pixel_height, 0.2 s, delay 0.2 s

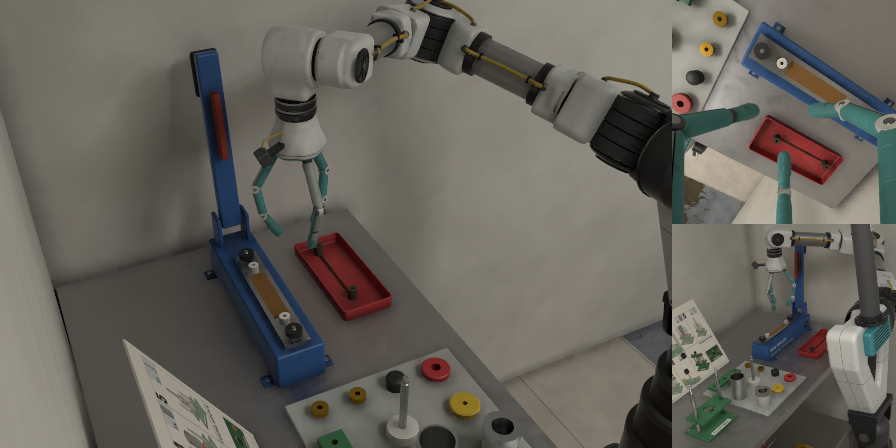R -64 691 980, 0 100 0, -45 0 89, 59, tips 0 -36 199, 31 18 199, -31 19 199. Base. Camera 918, -1 57 82, 100 1 0

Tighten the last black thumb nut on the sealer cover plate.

done
